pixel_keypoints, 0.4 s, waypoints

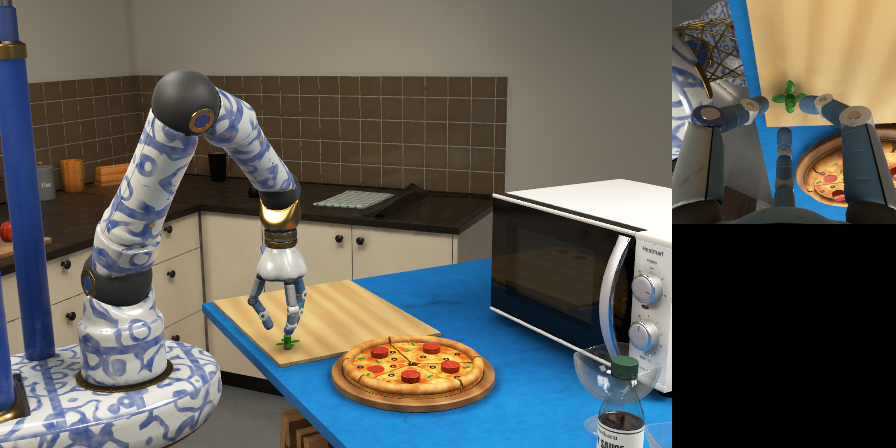R -98 183 1518, 1 98 22, 99 2 -13, 38, tips 0 -27 146, 23 14 147, -23 14 147. Base. Camera 579, -2 -97 -22

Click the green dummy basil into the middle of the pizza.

R446557502435649502462650503t500501500i499499500m501499500 B500500500
